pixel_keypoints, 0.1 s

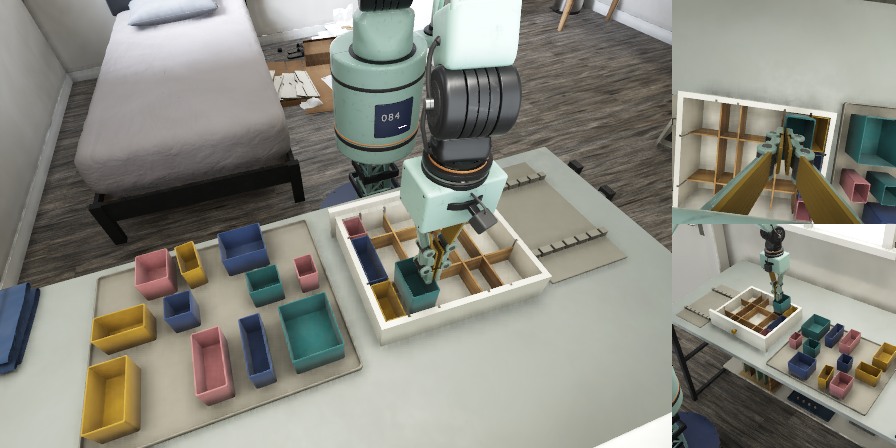R 172 83 693, 5 67 74, -96 25 -16, 2. Camera 713, -5 -66 -75

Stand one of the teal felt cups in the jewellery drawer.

R601516531595576526587580527
